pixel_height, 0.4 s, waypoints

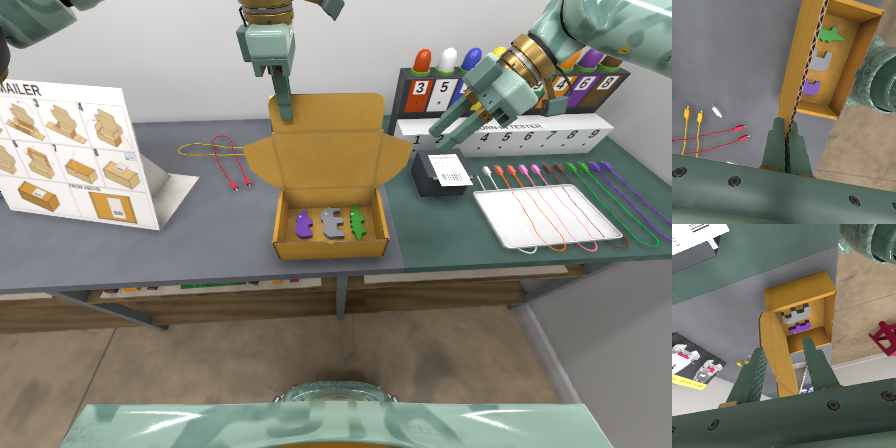R 186 242 362, -56 83 -2, -2 -4 -100, 41. L -86 209 390, 1 100 -3, 4 -3 -100, 2. Base. Head 0 54. Camera 469, 0 81 58, 100 0 0

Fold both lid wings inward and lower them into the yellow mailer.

R421131212501490506500 L285110260500500500498 B500500500
